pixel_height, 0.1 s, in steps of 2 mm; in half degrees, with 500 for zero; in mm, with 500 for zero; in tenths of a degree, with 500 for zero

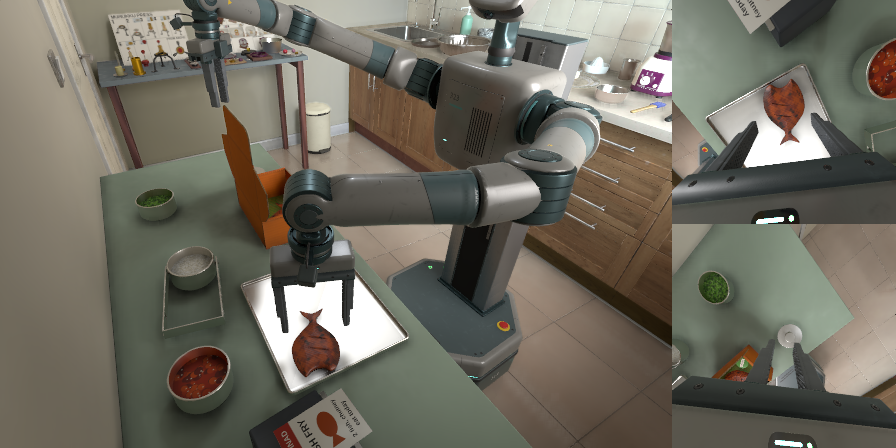R -332 363 1086, 0 100 0, 36 0 93, 34. L -39 550 451, 0 100 1, -99 0 -14, 99. Base. Camera 1477, 0 60 80, 100 0 0

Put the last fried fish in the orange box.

R219099557500500500500 L313330461499500500500 B500500500
